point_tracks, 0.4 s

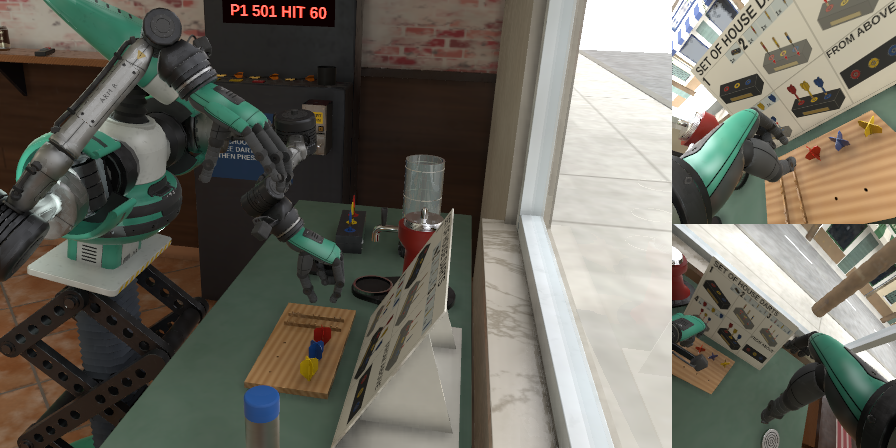R -131 -67 893, -2 93 36, 99 8 -14, 96, tips 15 -12 123, 21 106 124, 4 106 125, -13 107 122, -28 104 102. L -24 138 1186, 5 93 35, -99 1 12, 12, tips 15 -28 124, 15 -65 125, 6 -44 74, -10 -40 66, -21 -39 60. Base. Camera 669, 2 -93 -36
0: (241.1, 92.0, 0.850)
1: (205.1, 173.6, 0.901)
2: (283.2, 179.1, 0.885)
3: (0.015, -0.012, 0.123)
4: (0.021, 0.106, 0.124)
5: (0.004, 0.106, 0.125)
6: (-0.013, 0.107, 0.122)
7: (-0.028, 0.104, 0.102)
10: (318.9, 237.0, 1.144)
11: (314.3, 295.3, 1.188)
12: (330.8, 295.4, 1.185)
13: (0.015, -0.028, 0.124)
14: (0.015, -0.065, 0.125)
15: (0.006, -0.044, 0.074)
16: (-0.010, -0.040, 0.066)
17: (-0.021, -0.039, 0.060)
base: (0.000, 0.000, 0.000)

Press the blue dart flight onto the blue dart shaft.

0: (241.1, 92.1, 0.850)
1: (205.2, 173.7, 0.901)
2: (283.3, 179.2, 0.885)
10: (312.3, 265.8, 1.089)
11: (308.6, 326.5, 1.132)
12: (326.1, 326.5, 1.128)
14: (0.015, -0.066, 0.125)
